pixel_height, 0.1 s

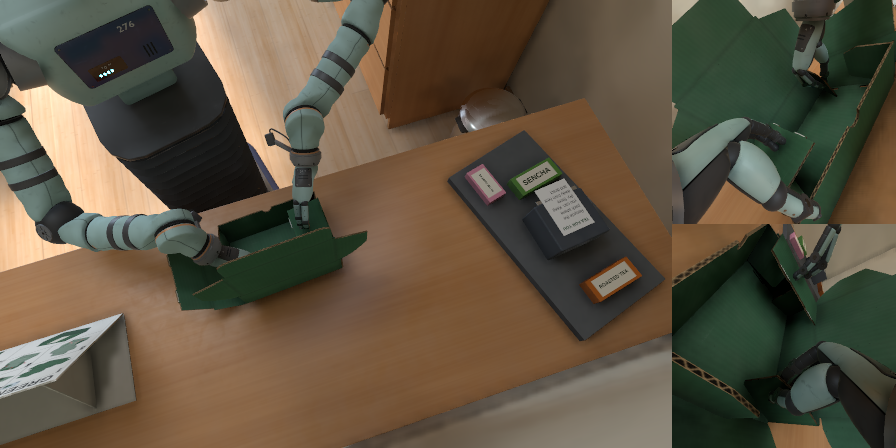R -229 934 222, 1 95 -31, 100 -2 -4, 0, tips 13 34 104, 18 43 105, 1 43 105. L -100 898 368, 0 99 -16, 0 16 99, 74, tips 14 4 104, 18 -83 105, 4 -82 103. Base. Camera 983, -3 94 34, 100 3 0

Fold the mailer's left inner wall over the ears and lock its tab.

R246276045501500501500t508528485i498484492m503490494 L304210071505499501480t502470499i501501500m499499504 B500500500
